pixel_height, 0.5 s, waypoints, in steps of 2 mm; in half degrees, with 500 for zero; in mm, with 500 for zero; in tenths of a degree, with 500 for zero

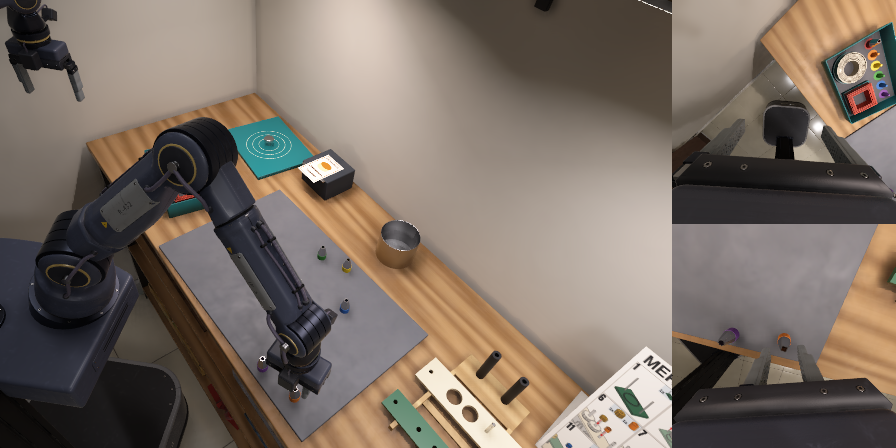R 22 861 356, -1 100 0, 88 1 -48, 38. L -596 637 942, 0 100 0, 99 0 -11, 110. Base. Camera 1791, 9 73 68, 99 -12 0

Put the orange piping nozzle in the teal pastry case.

R293393442500500499500 L053090577 B500500500
